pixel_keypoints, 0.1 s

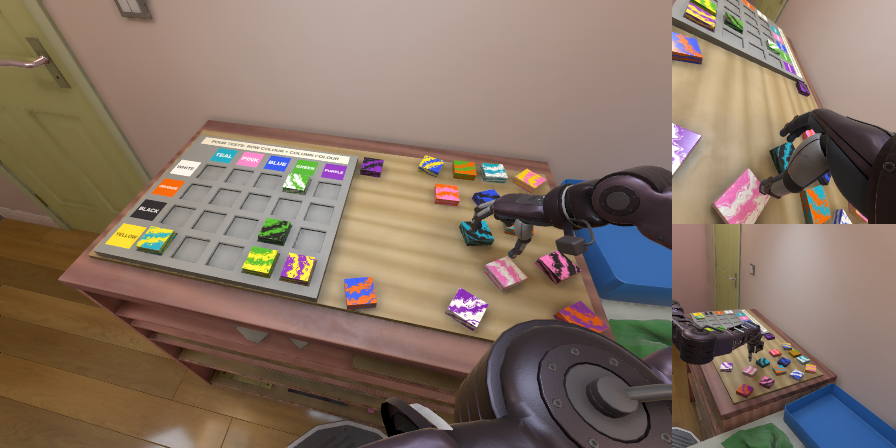R 283 26 528, 0 65 76, -59 -61 52, 61, tips 13 2 105, 20 76 106, 5 76 105, -8 33 55, -18 33 50. Base. Head -31 50. Camera 1383, 0 -65 -76

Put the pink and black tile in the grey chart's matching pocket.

R730457497712555491669504503t500500500i500500500m500501500l501500499 E500500
